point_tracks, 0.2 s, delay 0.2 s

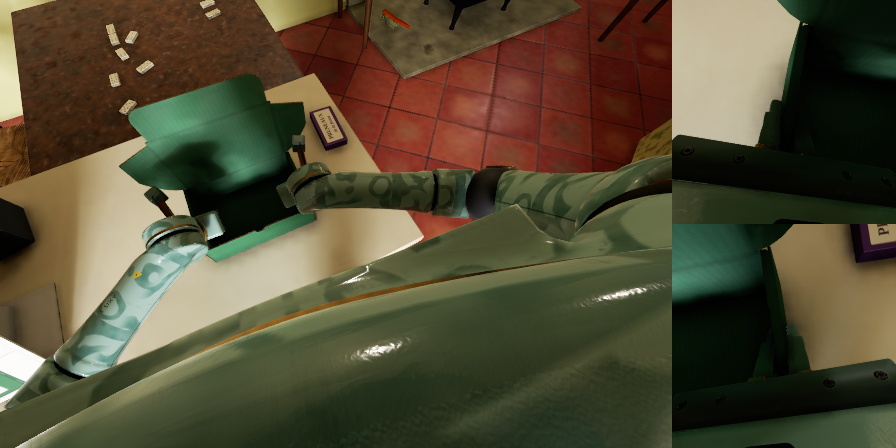R -86 -95 685, -23 -17 96, 89 -44 14, 9. L -303 1 642, -27 -14 95, 91 -36 20, 9. Base. Camera 628, 0 -39 -92
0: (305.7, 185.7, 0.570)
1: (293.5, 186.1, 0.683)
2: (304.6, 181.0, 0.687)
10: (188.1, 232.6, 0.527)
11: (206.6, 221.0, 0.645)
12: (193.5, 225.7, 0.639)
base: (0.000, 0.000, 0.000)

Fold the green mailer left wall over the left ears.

0: (305.2, 190.1, 0.587)
1: (296.2, 189.5, 0.702)
2: (306.7, 184.2, 0.704)
10: (192.3, 232.9, 0.537)
11: (206.4, 222.8, 0.653)
12: (193.8, 227.2, 0.646)
